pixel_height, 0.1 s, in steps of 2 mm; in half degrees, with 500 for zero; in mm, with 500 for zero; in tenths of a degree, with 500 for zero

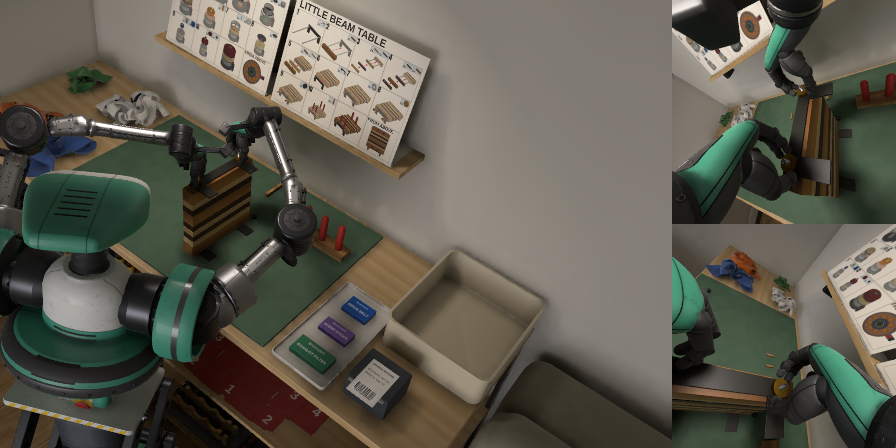R -111 1150 1501, 0 100 0, -52 0 85, 27, tips 16 26 124, 23 68 125, 6 68 125, -10 40 65, -22 39 59. L -207 1150 1384, 0 100 0, -4 0 -100, 26, tips 15 -27 124, 23 -67 125, 6 -69 125, -10 -40 65, -21 -39 59. Base. Camera 2232, 9 67 74, 99 -14 0

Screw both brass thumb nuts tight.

R238155541500500500479t502521493i499490497m500490496r500500497l501500497 L196178541500500500501t500502500i501498500m500502501r500500502l500500501 B500500500
